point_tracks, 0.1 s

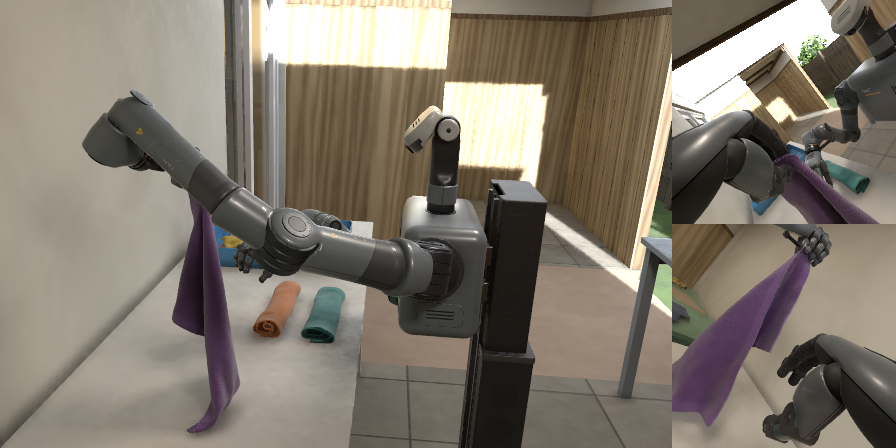R -205 121 1477, -49 86 -16, -57 -45 -69, 50, tips 17 14 123, 27 80 125, 6 80 125, -16 80 121. L -283 -71 1187, 23 71 66, -46 68 -57, 0, tips 18 -46 120, 25 -59 124, 6 -58 124, -13 -52 121. Base. Camera 1605, 3 -95 -30
0: (277.5, 230.1, 1.496)
1: (262.6, 276.4, 1.500)
2: (244.3, 265.5, 1.453)
3: (0.017, 0.014, 0.123)
4: (0.027, 0.080, 0.125)
5: (0.006, 0.080, 0.125)
6: (-0.016, 0.080, 0.121)
10: (171.2, 140.3, 1.108)
11: (192.6, 191.3, 1.181)
12: (198.4, 184.9, 1.193)
13: (0.018, -0.046, 0.120)
14: (0.025, -0.059, 0.124)
15: (0.006, -0.058, 0.124)
16: (-0.013, -0.052, 0.121)
base: (0.000, 0.000, 0.000)

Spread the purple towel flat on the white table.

0: (278.5, 227.0, 1.501)
1: (262.3, 273.0, 1.501)
2: (244.8, 261.0, 1.453)
4: (0.026, 0.080, 0.125)
6: (-0.015, 0.080, 0.121)
10: (166.9, 128.7, 1.092)
11: (192.0, 177.9, 1.172)
12: (197.6, 171.0, 1.183)
13: (0.021, -0.068, 0.108)
14: (0.023, -0.041, 0.117)
15: (0.006, -0.048, 0.119)
16: (-0.013, -0.053, 0.121)
